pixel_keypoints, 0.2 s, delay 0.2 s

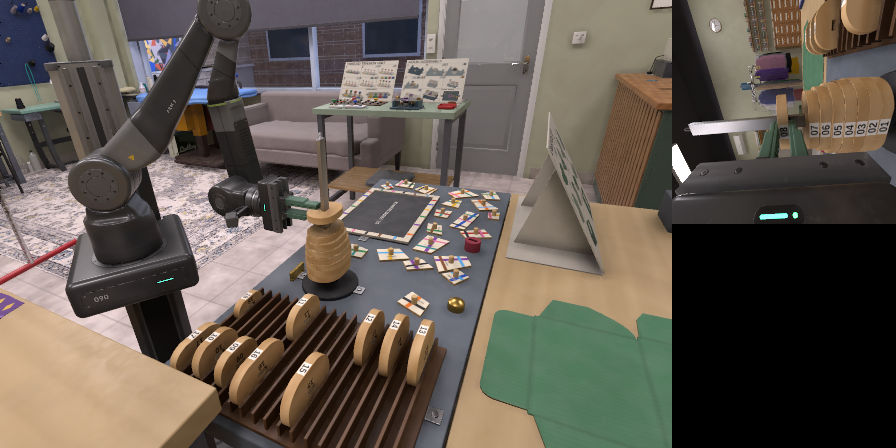R -44 -27 761, 89 16 -43, 5 90 43, 13. Base. Camera 464, -5 -90 -43

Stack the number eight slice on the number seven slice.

R429467501476464498477494504 B500500500
